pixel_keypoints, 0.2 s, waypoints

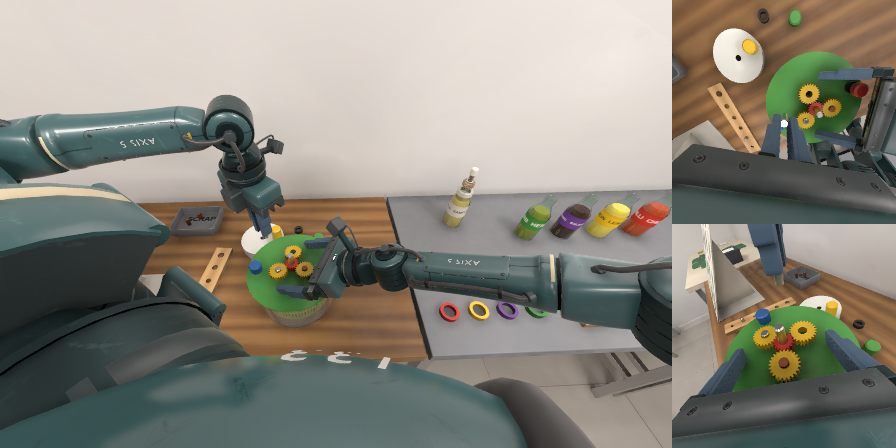R -80 87 529, -82 8 56, 37 -68 64, 110. L -145 6 501, 1 69 72, 78 45 -44, 10. Base. Head 34 46. Camera 1413, 0 -70 -72

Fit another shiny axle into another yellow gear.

R509561500 L435437521450512524442506512 B500500500
